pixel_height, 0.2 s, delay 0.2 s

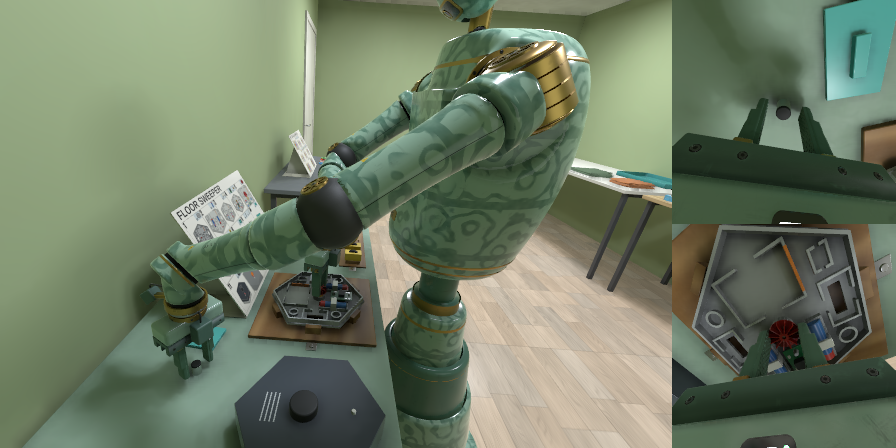R -15 454 669, -1 100 1, 30 0 95, 36. L -239 488 443, 1 100 -1, 54 0 84, 40. Base. Camera 512, 2 38 92, 100 -6 0

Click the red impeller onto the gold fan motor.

R318288052500500500490 L195362025 B500500500
